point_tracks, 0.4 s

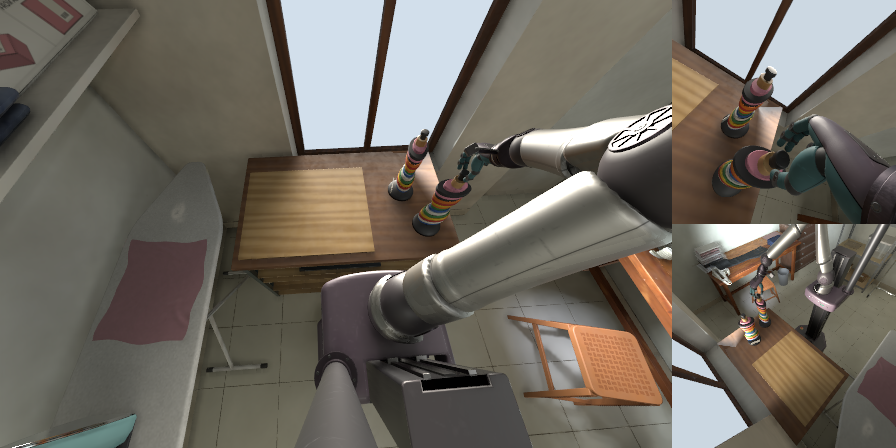R 409 -164 710, 0 47 88, 8 -88 47, 36, tips 15 21 124, 24 72 126, 6 72 125, -10 40 66, -22 39 60. Base. Camera 1712, 0 -46 -89
0: (486.5, 141.2, 0.604)
1: (465.7, 178.1, 0.697)
2: (462.3, 164.6, 0.723)
3: (0.015, 0.021, 0.124)
4: (0.024, 0.072, 0.126)
5: (0.006, 0.072, 0.125)
6: (-0.010, 0.040, 0.066)
7: (-0.022, 0.039, 0.060)
base: (0.000, 0.000, 0.000)

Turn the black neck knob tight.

0: (488.0, 141.2, 0.602)
1: (470.0, 177.7, 0.696)
2: (460.3, 164.6, 0.721)
3: (0.015, 0.021, 0.125)
6: (-0.010, 0.040, 0.065)
7: (-0.021, 0.039, 0.060)
